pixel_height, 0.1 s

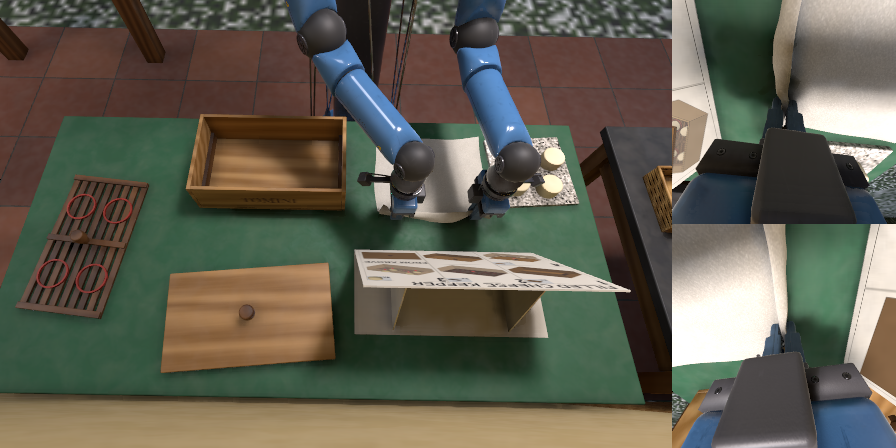R 153 829 385, 1 100 0, -1 0 -100, 9. L 347 828 386, 0 100 0, 1 0 100, 9. Base. Camera 847, 1 92 39, 100 -1 0

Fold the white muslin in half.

R397197050500500500496 L478197050500500500496 B500500500
